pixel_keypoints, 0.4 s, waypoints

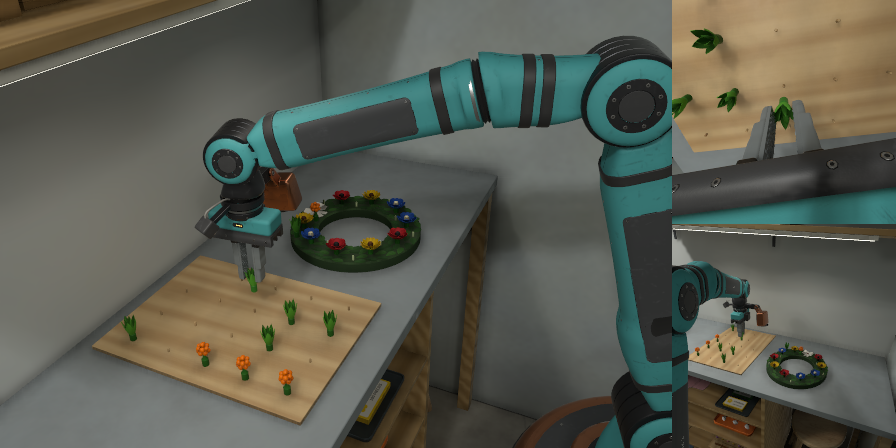R -144 82 1060, 3 86 51, -94 -15 32, 20. Camera 692, -4 -86 -51

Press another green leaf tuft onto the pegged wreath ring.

R464398588473488585463484581
